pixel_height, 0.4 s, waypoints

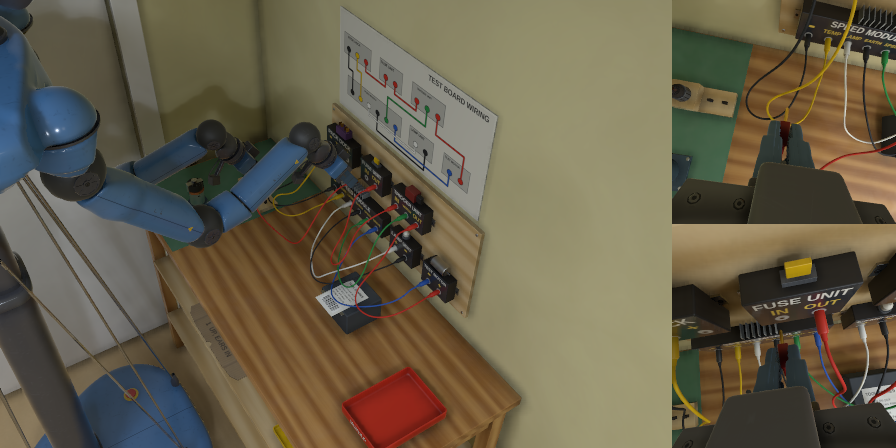R 39 1155 1419, 49 82 31, 54 0 -84, 10. L -195 1192 1481, 48 82 31, 54 0 -84, 10. Base. Camera 1437, 0 68 73, 100 0 0

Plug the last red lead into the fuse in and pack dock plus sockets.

R350179281500500500490 L262175245500500500490 B500500500
